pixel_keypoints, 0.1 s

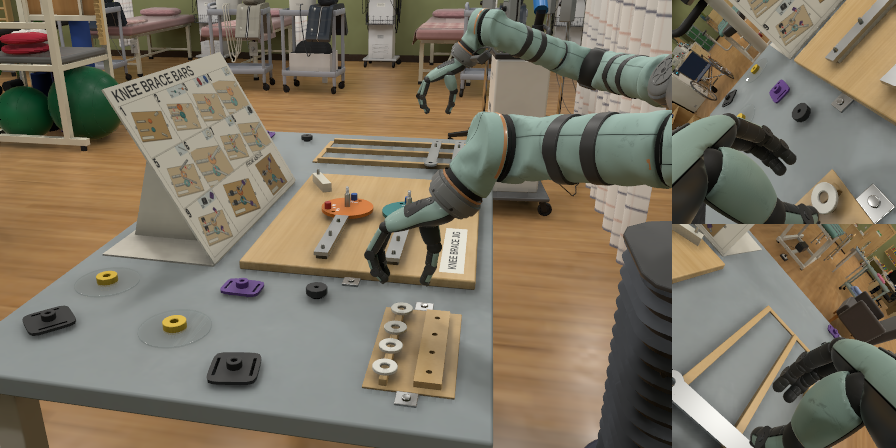R 229 -260 1479, 1 93 37, -97 -7 21, 34, tips 12 16 104, 18 62 105, 3 63 105. L 87 63 828, -2 92 38, 98 10 -19, 38, tips 12 -14 105, 20 -64 105, 6 -65 106. Base. Camera 432, -1 -93 -37

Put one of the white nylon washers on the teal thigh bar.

R602246500614328500587326501t500500500i500500500m500500500 L573455506591592505542583506t500500500i500500500m500500500 B500500500
